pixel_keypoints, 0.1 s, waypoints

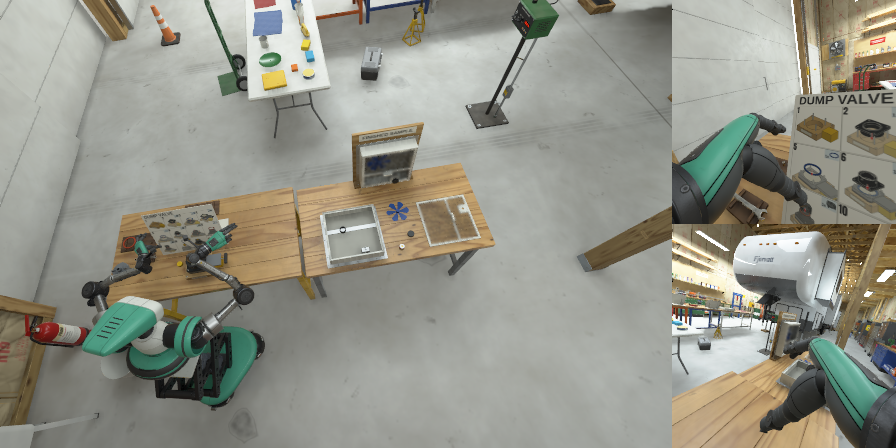R -575 41 1605, 26 -27 93, 74 -57 -37, 96, tips 15 -12 123, 23 106 124, 7 106 125, -10 40 66, -21 39 60. L -1085 99 1780, 5 -29 96, 76 64 15, 96, tips 15 10 124, 23 -100 126, 7 -104 125, -10 -40 66, -21 -39 60. Base. Camera 1757, -7 -45 -89

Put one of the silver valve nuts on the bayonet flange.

R378521500386519500399501501t500500500i500500500m500499500r500500499l501501498 L303535499325533499309514499t500500501i500496498m500500500r500500500l500500500 B491423593
